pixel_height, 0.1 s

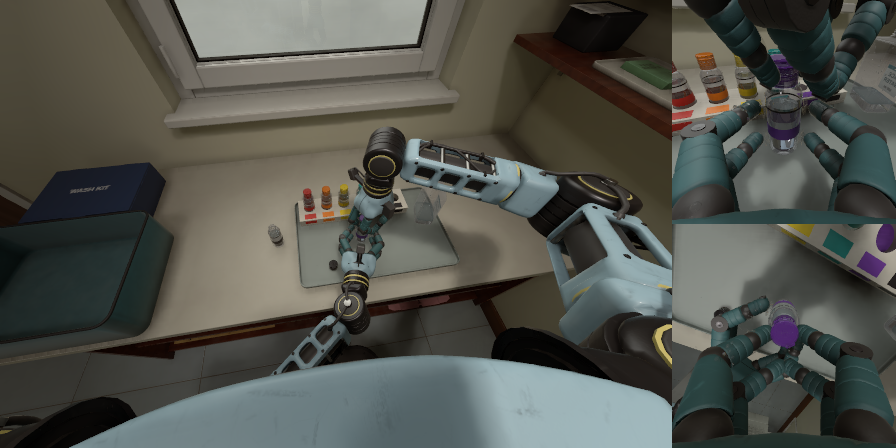R 84 474 315, 0 100 0, 83 0 56, 17, tips 19 -16 130, 19 17 131, -19 5 127, -19 -5 127. L 71 531 318, 17 19 97, 99 -1 -17, 44, tips 19 31 131, 19 -29 131, -19 -30 131, -19 29 131. Base. Head -8 56. Camera 604, 0 83 56, 100 0 0

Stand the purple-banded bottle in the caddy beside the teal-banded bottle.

R374210144500483500485t500514495i500477490m500490495r500510495 L354242078500501500509t500503500i500495500m500494500r500506500 B500500500
